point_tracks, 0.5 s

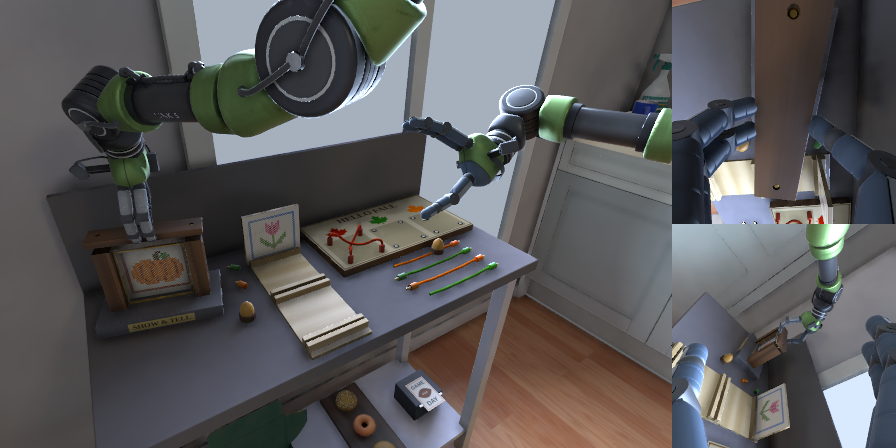R 141 -91 628, -93 18 -32, -17 -98 -4, 126, tips 0 -75 146, 12 74 147, -12 74 147. L -340 6 685, -1 90 44, -30 -42 86, 39, tips 0 27 144, 12 -29 146, -12 -29 146. Base. Camera 518, 1 -88 -48
0: (480.7, 158.5, 0.666)
1: (428.3, 211.6, 0.631)
2: (413.7, 123.1, 0.625)
3: (0.000, -0.075, 0.146)
4: (0.012, 0.074, 0.147)
5: (-0.012, 0.074, 0.147)
10: (128.7, 160.9, 0.633)
11: (146.3, 219.4, 0.711)
12: (142.0, 233.5, 0.660)
13: (0.000, 0.027, 0.144)
14: (0.012, -0.029, 0.146)
15: (-0.012, -0.029, 0.146)
base: (0.000, 0.000, 0.000)

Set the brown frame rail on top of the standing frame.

10: (130.4, 167.2, 0.638)
11: (147.7, 224.4, 0.716)
12: (143.4, 239.2, 0.665)
13: (0.000, 0.029, 0.144)
14: (0.012, -0.031, 0.146)
15: (-0.012, -0.031, 0.147)
